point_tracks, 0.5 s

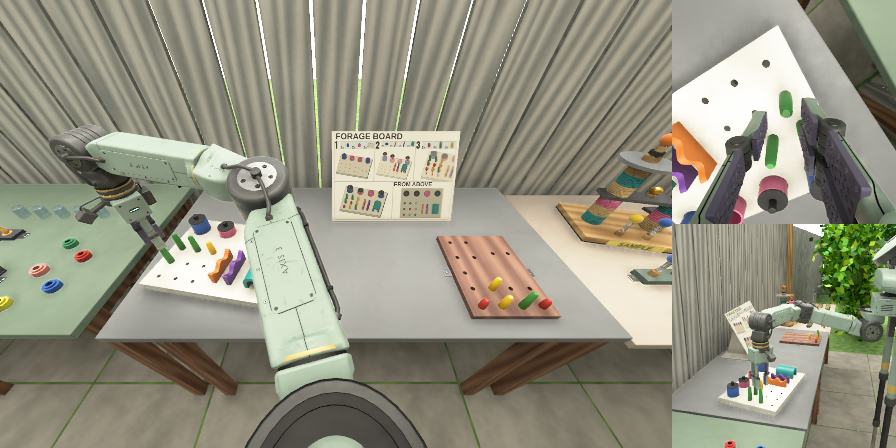R -466 40 599, -1 74 68, -77 -43 47, 31. Base. Head 0 42. Camera 553, 0 -74 -67
0: (126.7, 201.2, 0.518)
1: (158.7, 243.1, 0.587)
2: (150.7, 233.9, 0.611)
base: (0.000, 0.000, 0.000)
head: (0.000, 0.741)

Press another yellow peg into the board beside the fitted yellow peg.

0: (164.6, 193.8, 0.486)
1: (194.6, 239.0, 0.555)
2: (183.3, 229.7, 0.579)
head: (0.002, 0.741)
